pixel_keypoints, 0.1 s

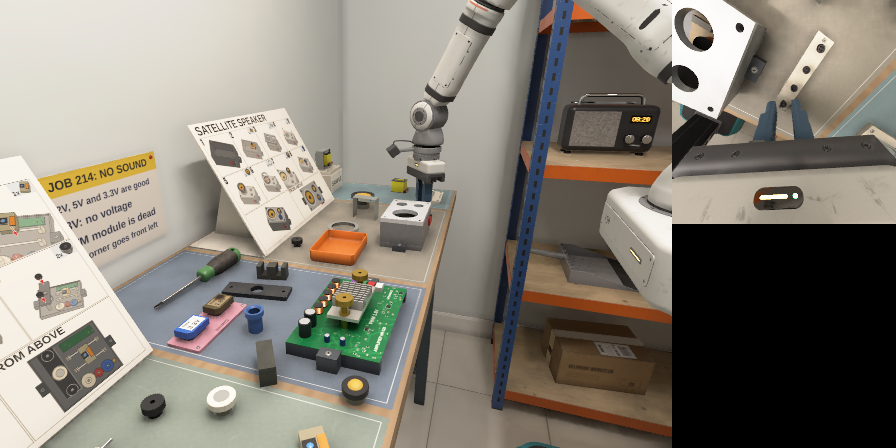R 222 -48 1017, 1 94 35, -29 -33 90, 18. Base. Camera 357, -1 -93 -35

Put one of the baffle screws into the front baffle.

R588406503 B500500500
